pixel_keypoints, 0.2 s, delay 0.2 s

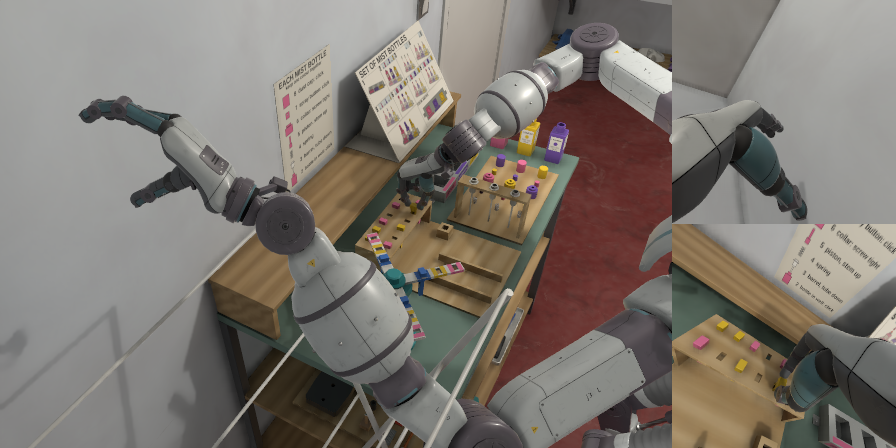R 218 -61 1634, 4 76 65, -86 -30 41, 5, tips 21 39 153, 24 76 155, 9 55 79. L -303 -95 825, -96 6 27, 20 80 56, 119, tips 21 14 152, 30 -130 154, 6 -130 154. Camera 1158, -4 -76 -65

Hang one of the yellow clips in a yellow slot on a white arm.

R579387474580443477574440475t501511497i501490497m500501499 L362387499i500500500m500500500
